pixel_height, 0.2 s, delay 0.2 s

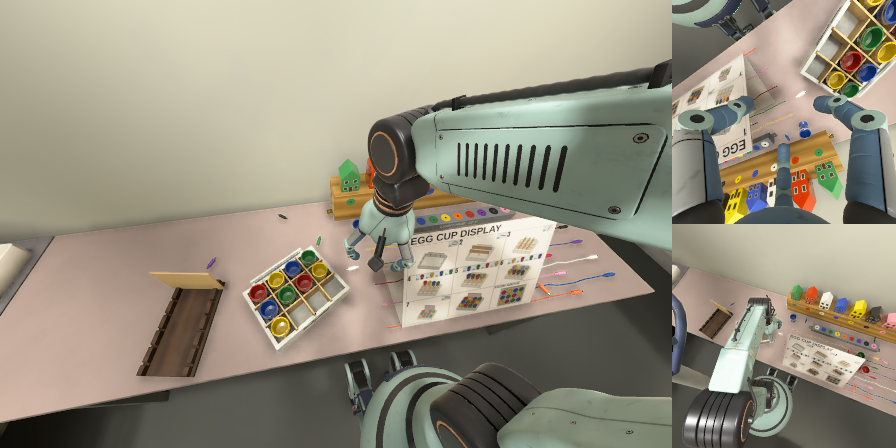R 87 406 232, 1 100 1, -66 0 75, 76, tips 0 -46 147, 40 23 146, -40 23 147. Base. Camera 685, 0 80 60, 100 0 0

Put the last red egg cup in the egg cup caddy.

R423227310500492499499i500500500m500500500 B500500500
